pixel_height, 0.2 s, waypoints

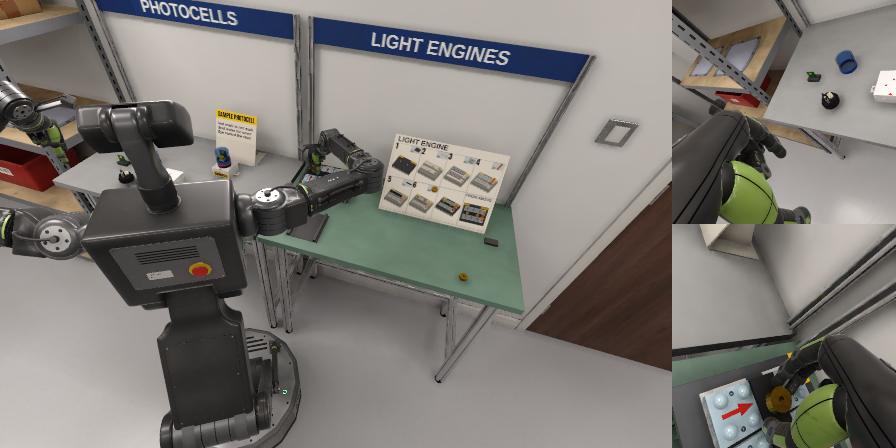R -47 788 1126, 1 100 0, -43 0 90, 30, tips 15 24 124, 24 69 126, 6 69 125, -10 40 65, -22 39 59. L -751 536 791, 0 100 0, 53 -1 -85, 36, tips 15 -12 124, 15 -82 125, 6 -43 74, -10 -40 66, -22 -39 59. Base. Camera 870, 4 70 71, 100 -5 0

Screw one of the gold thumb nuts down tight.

R314167083500464500499t500500500i500500500m500499499r500500501l500500500 L063152334500500500501i500500500m500500500r500500500l500500500 B500500500
